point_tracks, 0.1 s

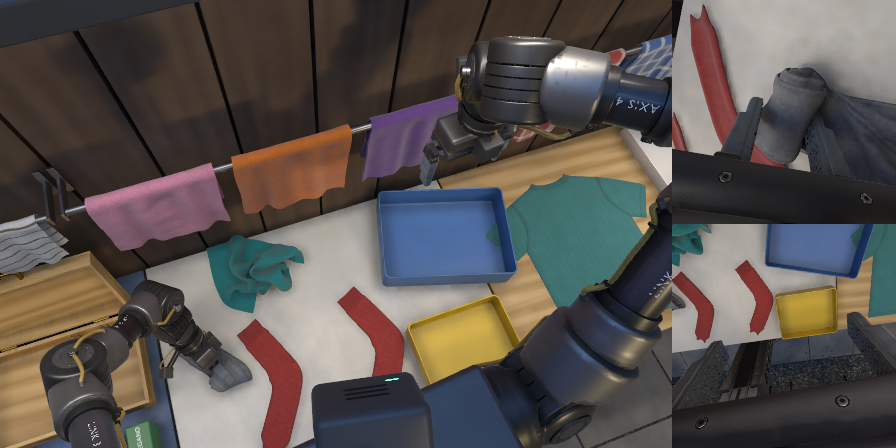R 196 -94 788, -1 42 91, 92 -35 17, 110. L -267 363 1204, 46 72 52, -57 -21 79, 39. Camera 1284, 0 -42 -91
0: (479.6, 117.2, 0.679)
1: (422.4, 177.4, 0.777)
2: (494.8, 149.9, 0.799)
10: (193.7, 344.3, 1.141)
11: (219.3, 368.2, 1.228)
12: (229.0, 379.2, 1.181)

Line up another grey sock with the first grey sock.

0: (479.7, 117.2, 0.679)
1: (422.5, 177.5, 0.777)
2: (495.0, 149.9, 0.799)
10: (193.8, 344.6, 1.133)
11: (216.6, 364.7, 1.230)
12: (229.6, 379.5, 1.177)
